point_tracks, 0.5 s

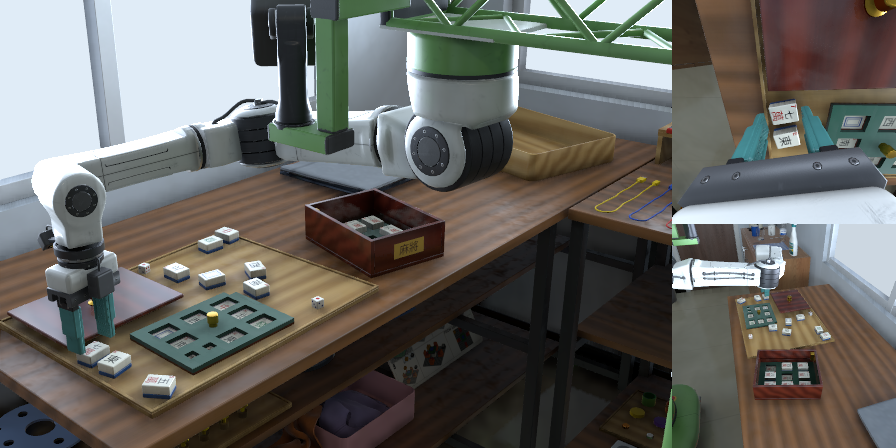R -363 166 1261, 1 93 37, 52 -32 79, 48. Base. Camera 675, -1 -93 -38
0: (80.4, 261.2, 1.216)
1: (72.6, 344.9, 1.234)
2: (106.9, 325.4, 1.288)
base: (0.000, 0.000, 0.000)

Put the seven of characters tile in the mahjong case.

0: (81.5, 272.2, 1.223)
1: (79.0, 352.3, 1.248)
2: (102.8, 338.2, 1.286)
base: (0.000, 0.000, -0.001)
